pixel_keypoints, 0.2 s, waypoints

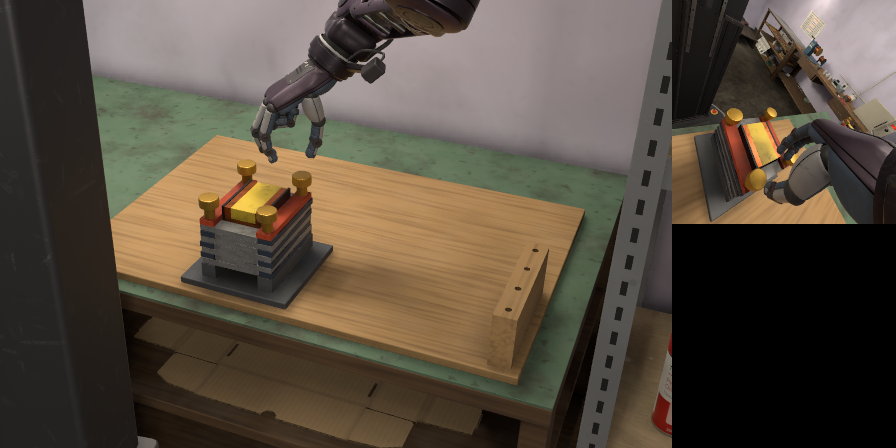R -57 -93 1204, -2 86 51, -99 6 -14, 36, tips 13 15 104, 20 64 105, 6 64 105, -8 34 55, -18 33 50. Base. Camera 700, 1 -86 -51

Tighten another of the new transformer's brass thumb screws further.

R460266501479393505442403496t500500500i500500500m500500500r500500500l500500500 B500500500
